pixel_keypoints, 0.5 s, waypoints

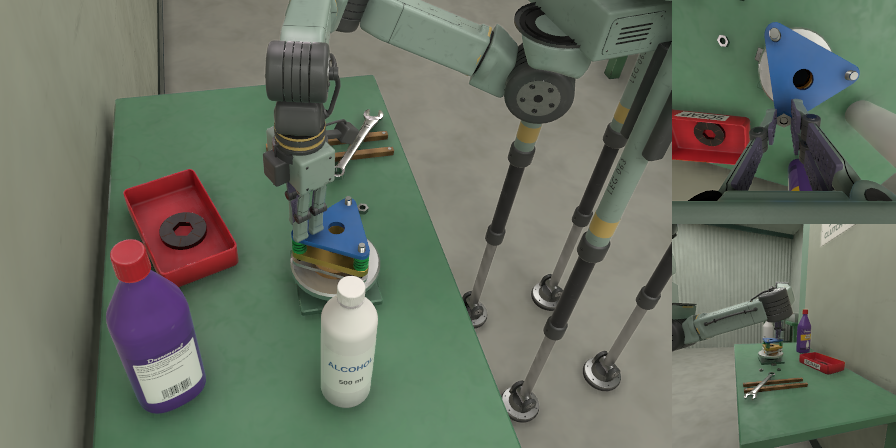R -48 -6 925, -2 68 73, 57 61 -55, 18. Base. Camera 816, 2 -68 -73

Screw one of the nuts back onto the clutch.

R464400495469484496462507495 B500500500
